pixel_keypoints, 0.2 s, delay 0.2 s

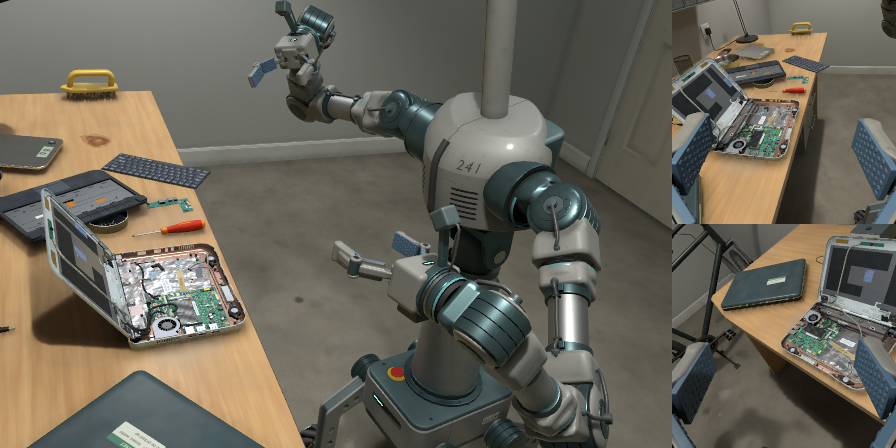R -116 -273 1257, -33 69 -65, -91 -5 42, 96. L 41 26 876, -60 -41 68, 78 -11 62, 96. Base. Camera 778, 11 -85 -51

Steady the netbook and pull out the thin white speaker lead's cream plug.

R463239498466286498414288498 L594594498 B509495485
